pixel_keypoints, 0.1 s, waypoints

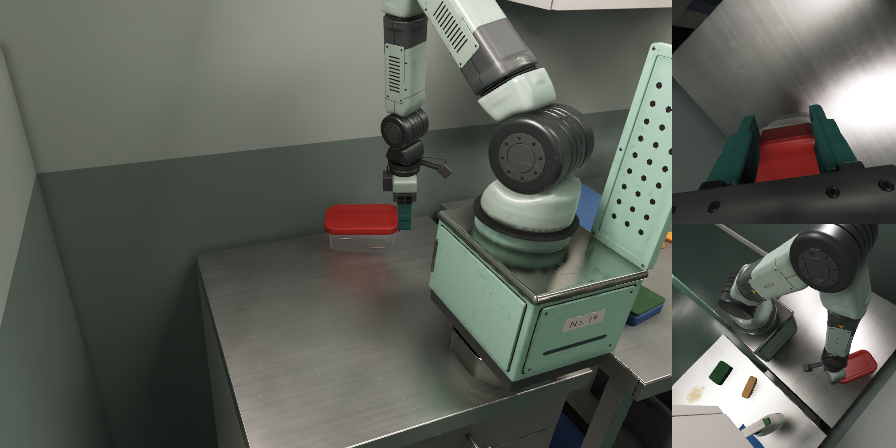R 154 -17 1190, 7 80 60, -9 60 -79, 49. Camera 1541, 3 -86 -50

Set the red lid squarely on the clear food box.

R571425505568480501568503508
